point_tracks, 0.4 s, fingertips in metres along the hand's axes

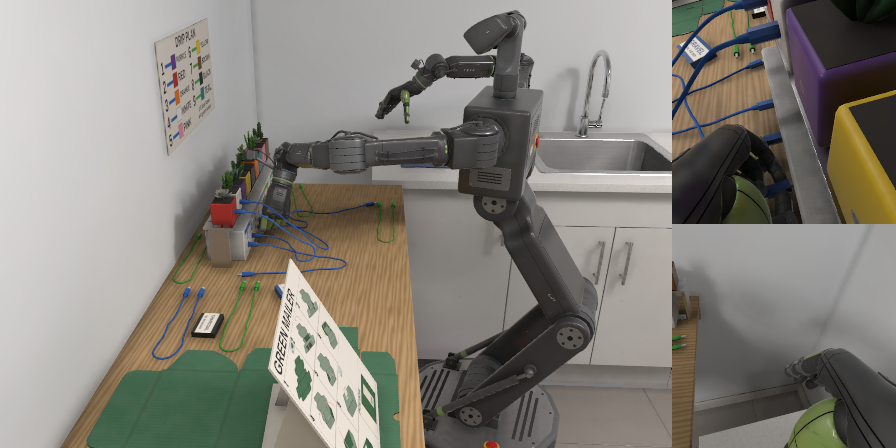R 193 -363 2170, -26 96 7, -78 -26 57, 96, tips 15 -12 123, 21 106 124, 4 106 125, -13 107 122, -28 104 102. L -212 16 1777, -39 76 51, -6 -58 81, 0, tips 16 -37 105, 18 -58 107, 7 -45 63, -10 -43 56, -22 -42 51. Base. Camera 764, -1 -91 -41
0: (401.2, 82.0, 2.161)
1: (406.0, 119.2, 2.137)
2: (377.8, 113.8, 2.203)
3 thumb: (0.015, -0.012, 0.123)
4 index: (0.021, 0.106, 0.124)
5 middle: (0.004, 0.106, 0.125)
6 ring: (-0.013, 0.107, 0.122)
7 little: (-0.028, 0.104, 0.102)
10: (274.0, 194.9, 1.715)
11: (259.3, 226.6, 1.785)
12: (259.1, 230.8, 1.769)
13 thumb: (0.016, -0.037, 0.105)
14 index: (0.018, -0.058, 0.107)
15 middle: (0.007, -0.045, 0.063)
16 ring: (-0.010, -0.043, 0.056)
17 little: (-0.022, -0.042, 0.051)
base: (0.000, 0.000, 0.000)

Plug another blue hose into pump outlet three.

0: (401.1, 82.0, 2.161)
1: (406.0, 119.2, 2.137)
2: (377.8, 113.9, 2.203)
10: (270.0, 193.8, 1.716)
11: (255.4, 225.4, 1.786)
12: (255.1, 229.6, 1.770)
13 thumb: (0.021, -0.058, 0.091)
14 index: (0.023, -0.037, 0.093)
17 little: (-0.022, -0.042, 0.052)
